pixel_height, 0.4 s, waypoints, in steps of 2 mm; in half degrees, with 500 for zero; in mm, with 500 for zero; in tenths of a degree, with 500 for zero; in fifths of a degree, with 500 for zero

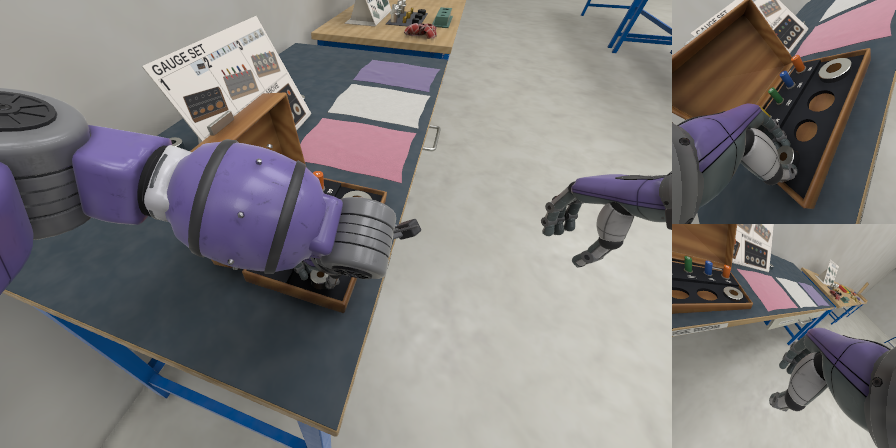R 325 324 280, 0 100 0, -17 0 99, 41, tips 15 19 125, 21 75 125, 4 74 126, -12 75 122. L -23 429 301, 0 100 0, 57 0 -82, 27, tips 16 -25 124, 21 -67 125, 4 -68 125, -12 -62 122. Base. Head 0 46. Camera 1288, 0 72 70, 100 0 0

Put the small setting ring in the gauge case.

R566241482500500500501t500500500m500500500r500500500 L321274427500500500485t501478493i499513496m501509497 B500500500 E500500
